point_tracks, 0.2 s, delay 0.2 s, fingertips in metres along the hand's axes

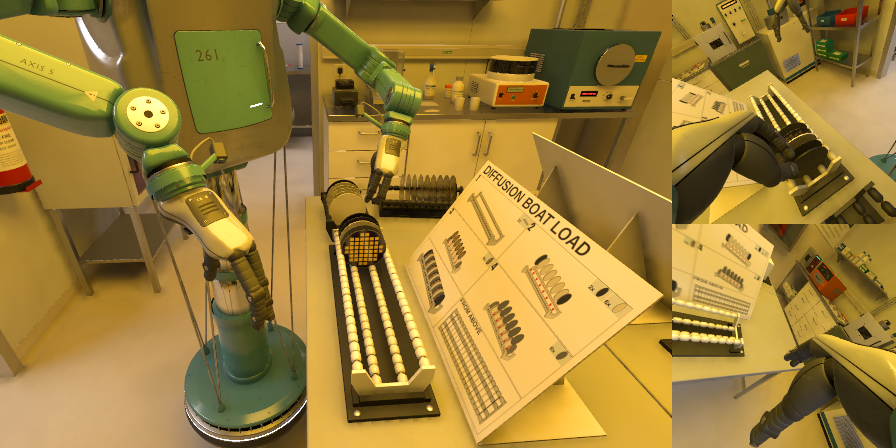R -129 87 460, -1 87 50, 75 33 -57, 96, tips 15 -12 123, 21 106 124, 4 106 125. L 79 -66 825, -29 77 57, -2 -60 80, 6, tips 15 -36 124, 21 -57 125, 4 -58 125. Base. Camera 517, 1 -87 -50
0: (220.0, 207.9, 0.400)
1: (209.3, 272.6, 0.493)
2: (262.9, 313.0, 0.426)
3 thumb: (0.015, -0.012, 0.123)
4 index: (0.021, 0.106, 0.124)
5 middle: (0.004, 0.106, 0.125)
10: (389.2, 148.0, 0.757)
11: (368.9, 191.2, 0.836)
12: (370.0, 197.4, 0.815)
13 thumb: (0.015, -0.036, 0.124)
14 index: (0.021, -0.057, 0.125)
15 middle: (0.004, -0.058, 0.125)
base: (0.000, 0.000, 0.000)

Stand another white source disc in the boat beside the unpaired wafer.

0: (219.8, 208.0, 0.400)
1: (209.2, 272.7, 0.493)
2: (262.7, 313.2, 0.426)
10: (401.6, 145.2, 0.849)
11: (370.8, 179.9, 0.919)
12: (371.9, 185.2, 0.898)
13 thumb: (0.015, -0.035, 0.124)
15 middle: (0.004, -0.057, 0.125)
